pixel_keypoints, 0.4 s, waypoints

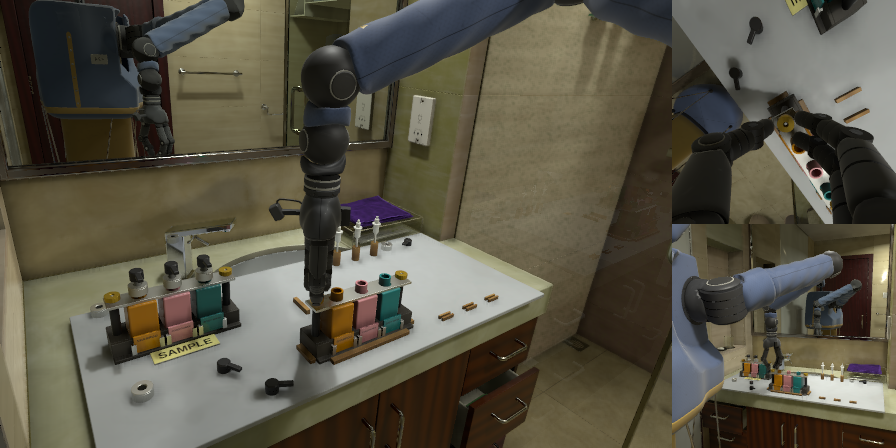R -34 112 780, -6 93 37, -1 -37 93, 25, tips 0 -24 177, 15 23 178, -15 23 178. Base. Camera 1348, 6 -93 -37

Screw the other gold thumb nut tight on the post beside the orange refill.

R483499500482600504479583496t500500500i500500500m500500500 B500500500
